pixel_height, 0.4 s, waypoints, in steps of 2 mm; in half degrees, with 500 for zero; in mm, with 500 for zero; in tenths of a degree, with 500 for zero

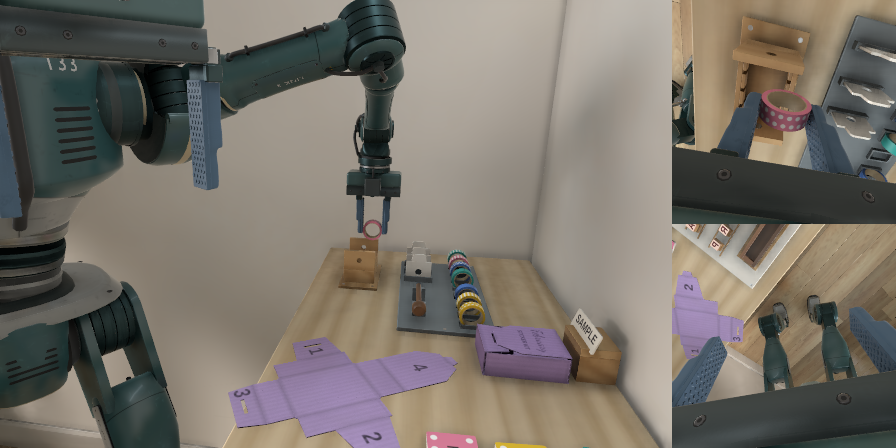R -137 56 292, 0 100 0, -72 0 -70, 110. L 83 276 964, 0 100 0, 99 0 -16, 40. Base. Camera 1186, 0 27 96, 100 -2 0

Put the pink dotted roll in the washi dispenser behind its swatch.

R118180565 L363225455500500500497 B500500500
